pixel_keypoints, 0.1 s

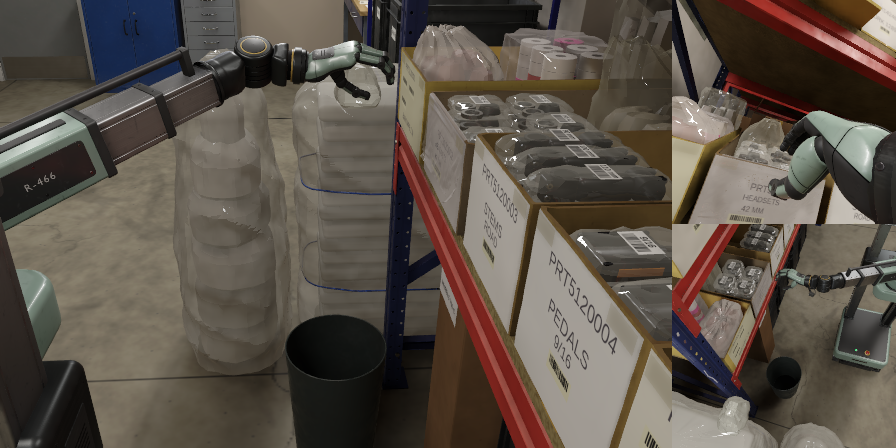R 75 -265 1152, 74 47 48, 68 -52 -52, 46, tips 15 18 124, 21 77 125, 4 80 125, -12 80 122. Camera 1550, 1 -88 -48

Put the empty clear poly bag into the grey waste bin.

R520246491554327481580285484t500496500i500502500m500500501r500500500
